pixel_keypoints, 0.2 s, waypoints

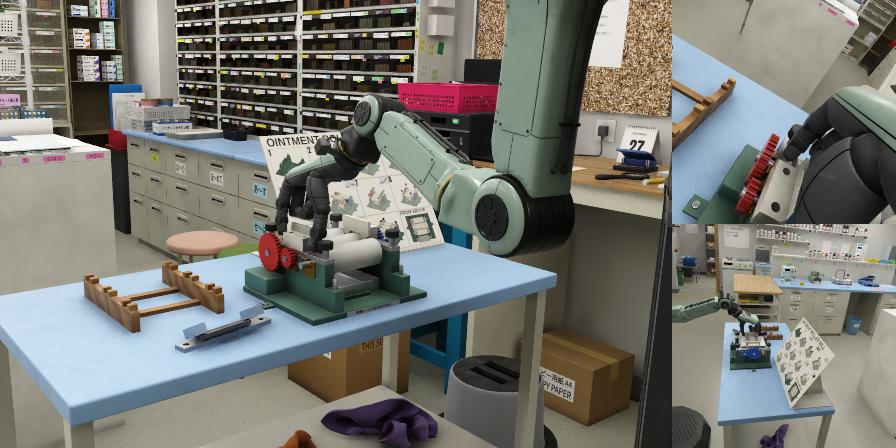R -67 17 1261, -20 96 19, -62 -28 73, 49, tips 20 9 148, 20 103 150, 8 52 87, -13 48 77. Base. Camera 420, 2 -98 -22

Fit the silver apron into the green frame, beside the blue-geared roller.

R476377493474486491449469494t500501500i500501500m500500502r500500502 B500500500
